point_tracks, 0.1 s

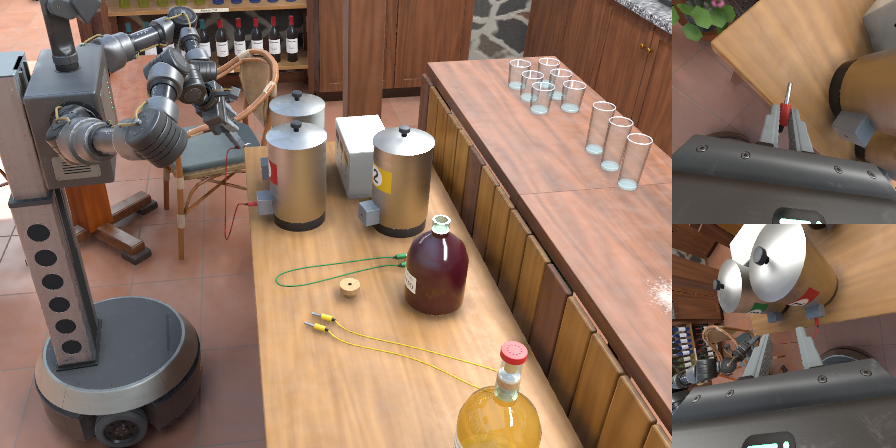R -277 -275 1849, 38 30 88, 17 91 -38, 34. L -333 -274 2378, 52 71 48, 60 9 -80, 14. Base. Camera 1180, 0 -83 -56
0: (207.3, 99.6, 1.744)
1: (230.4, 111.5, 1.860)
2: (232.7, 128.7, 1.839)
10: (217.1, 116.1, 2.321)
11: (240.5, 143.4, 2.364)
12: (235.7, 143.4, 2.391)
base: (0.000, 0.000, 0.000)

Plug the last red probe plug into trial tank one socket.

0: (209.4, 100.1, 1.746)
1: (232.2, 112.0, 1.862)
2: (234.5, 129.3, 1.841)
10: (218.3, 116.5, 2.322)
11: (240.5, 143.9, 2.372)
12: (237.7, 143.9, 2.388)
base: (0.041, 0.000, 0.001)
